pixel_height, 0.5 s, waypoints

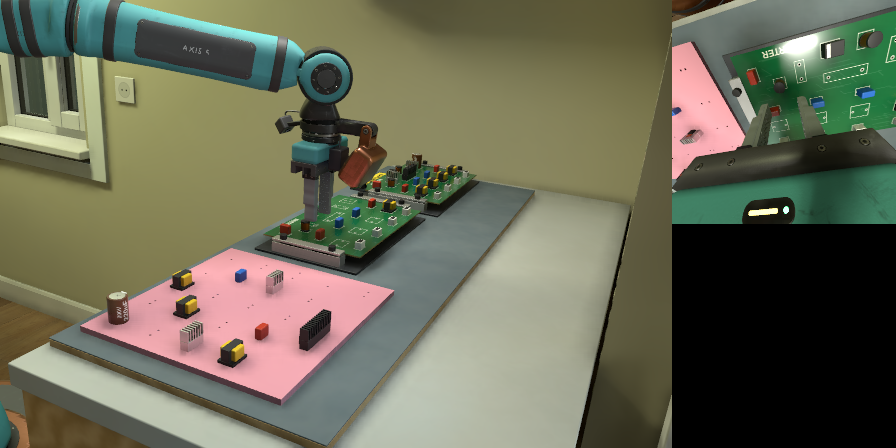R -14 331 1004, 0 100 0, 46 0 89, 38. Camera 409, 2 33 94, 100 -5 0

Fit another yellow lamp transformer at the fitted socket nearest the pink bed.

R216237078499500500500
